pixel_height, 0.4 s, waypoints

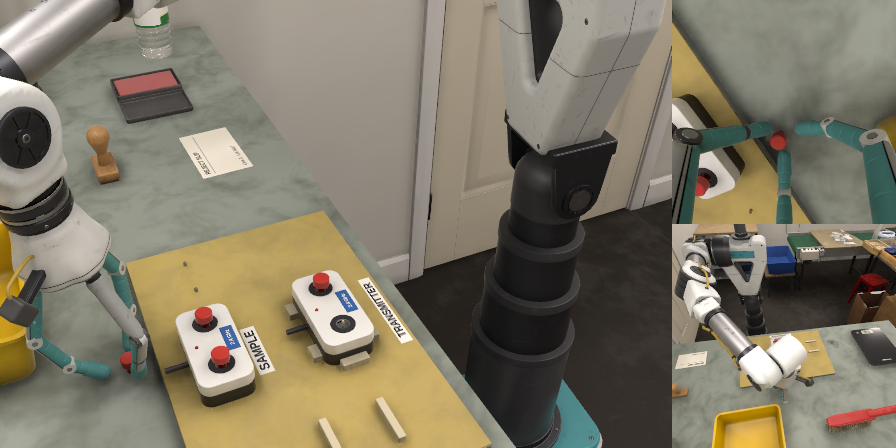R -225 569 517, 14 99 8, -80 6 59, 30, tips 0 -22 200, 18 10 199, -19 11 200. Camera 587, -1 61 79, 100 1 0

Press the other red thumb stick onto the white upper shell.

R127353023491500515501t500501500i501501501m500500500
